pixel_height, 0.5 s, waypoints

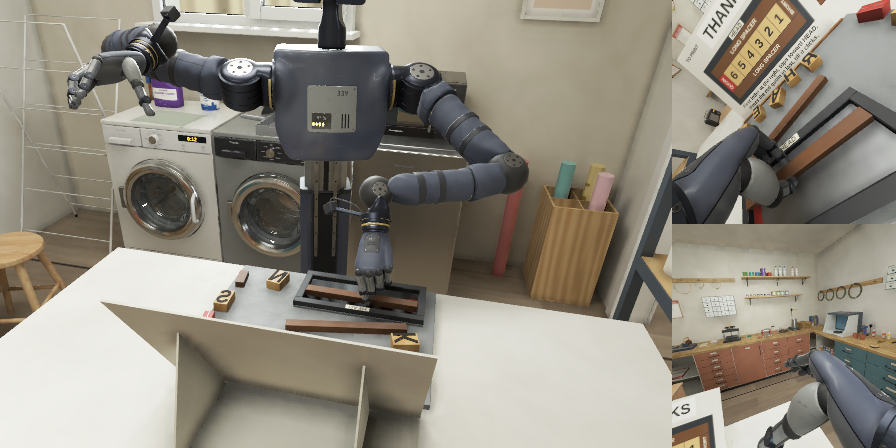R -382 196 843, 26 64 -72, -76 -33 -56, 96, tips 15 -12 123, 21 106 124, 4 106 125, -13 107 122, -28 104 102. L 88 591 840, 13 99 -1, 21 -1 98, 7, tips 17 -31 124, 17 -60 125, 6 -45 63, -11 -43 56, -22 -42 51. Base. Camera 627, 1 45 89, 100 -3 0

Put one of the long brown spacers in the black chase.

R115102432 L368293041471500506508t500506500i500493500m500500501r500500501l500500500 B500500500
